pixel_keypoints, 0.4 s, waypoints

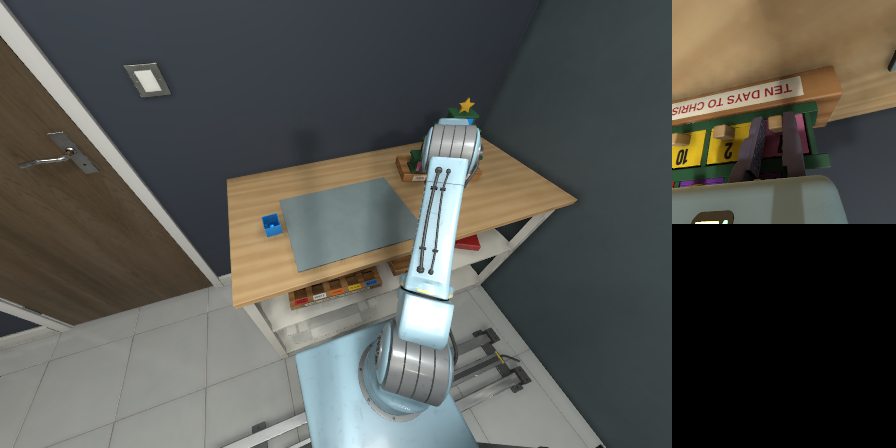R 354 -221 938, -1 22 98, -100 2 -1, 21. Base. Camera 625, 0 -66 -75

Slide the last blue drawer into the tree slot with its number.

R599399480590422483582422483 B500500500
